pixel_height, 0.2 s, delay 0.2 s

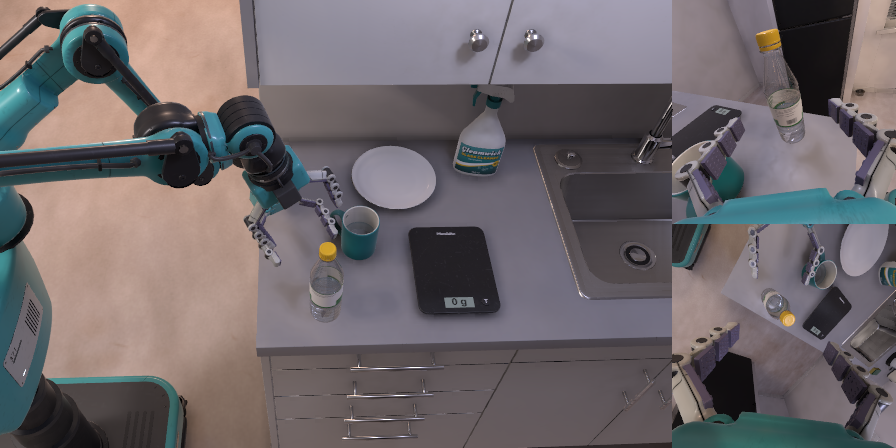R -24 854 662, 30 95 11, 83 -32 45, 116. L -20 1033 733, 52 25 -81, -84 0 -54, 116. Camera 1162, 3 79 61, 100 -3 0

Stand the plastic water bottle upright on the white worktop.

R302221311501500497500 L297232148508500506500
